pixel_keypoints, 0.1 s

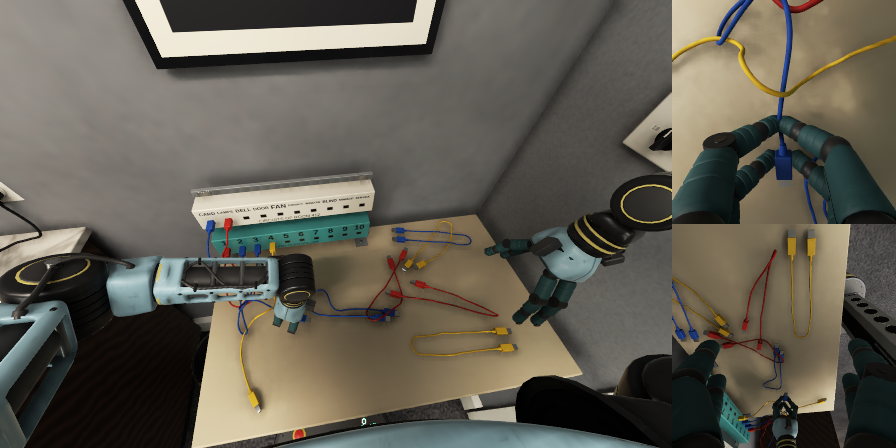R 326 107 464, -26 61 75, -2 77 -64, 112, tips 18 -66 131, 19 66 131, -19 66 131, -19 -66 131. L -112 223 624, -18 58 80, 28 -75 60, 0, tips 18 1 131, 19 -9 131, -19 -13 130, -19 13 130. Base. Camera 1448, 0 -63 -77

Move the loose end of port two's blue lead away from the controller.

R738532500661540500691639500t500500500i500500500m500500500r500500500 L448618482455634490448648486t500473481i500539470m500537473r500463473 B500500500
